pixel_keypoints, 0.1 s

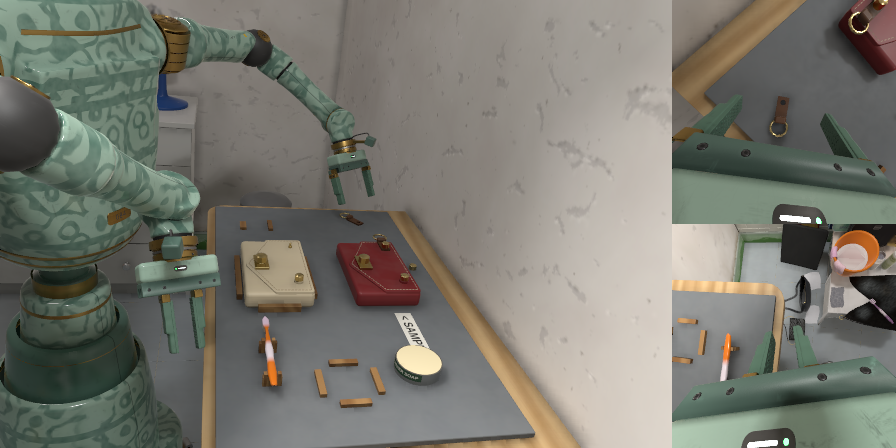R -216 172 797, 15 98 -8, -88 10 -47, 27. L 56 -77 1511, 24 97 6, -69 22 -68, 110. Base. Camera 1396, 12 -90 -41

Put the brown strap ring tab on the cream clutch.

R340553500 L509394500503464500534451500 B500500500
